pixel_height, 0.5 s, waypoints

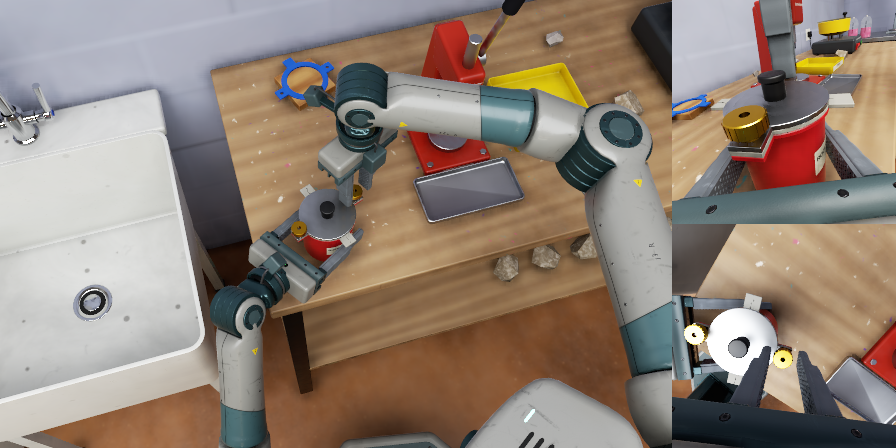R 39 928 523, 0 100 0, 72 0 69, 37. L 5 1013 504, 61 26 75, 78 0 -63, 89. Base. Camera 1055, 1 90 44, 100 -1 0

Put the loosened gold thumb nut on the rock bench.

R354189127500537500463 L335220043500500500490 B500500500
